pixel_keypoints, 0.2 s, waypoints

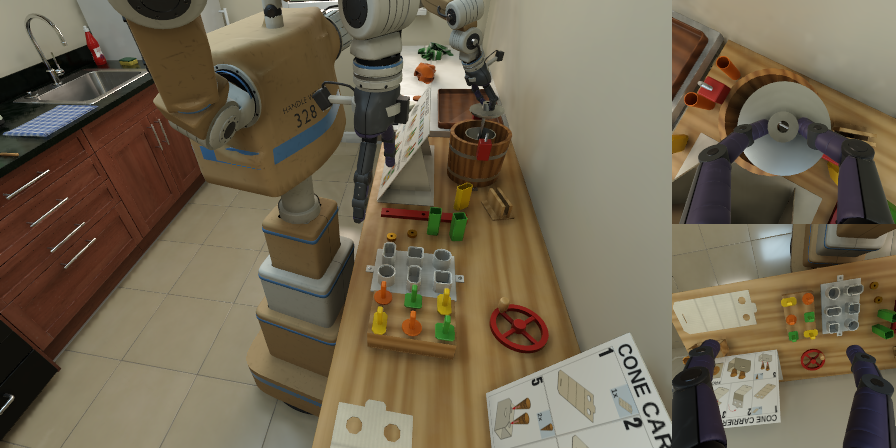R 61 -61 538, 6 76 65, 39 -62 68, 126, tips 0 -74 146, 0 74 147. L 482 -381 1136, 53 54 65, 29 61 -74, 24, tips 0 20 146, 0 -20 146. Base. Camera 760, -6 -76 -65

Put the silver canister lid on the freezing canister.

R540322499i500500500 L638277526651324529645318520t500484494i500523490 B500500500
